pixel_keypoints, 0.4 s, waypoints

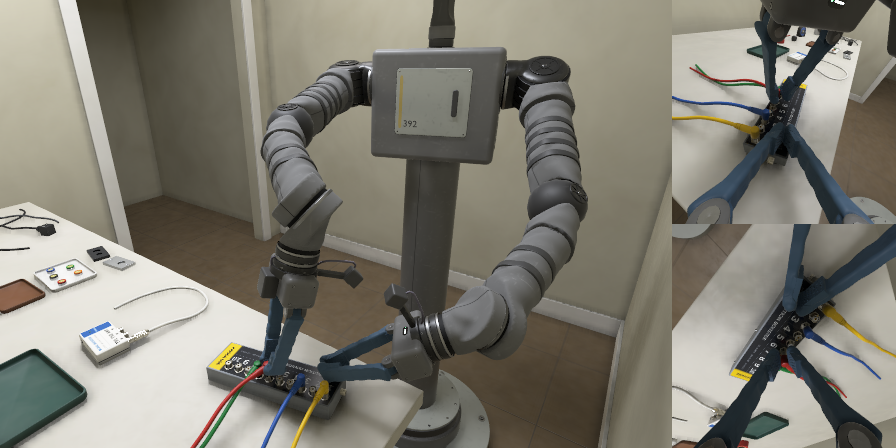R -96 212 635, -23 94 26, 38 33 -87, 11. L -11 225 641, -87 37 33, 19 -37 91, 0. Camera 502, -2 -92 -39

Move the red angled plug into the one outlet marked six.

R452614515437710508440721523 L563697515496722515494735515
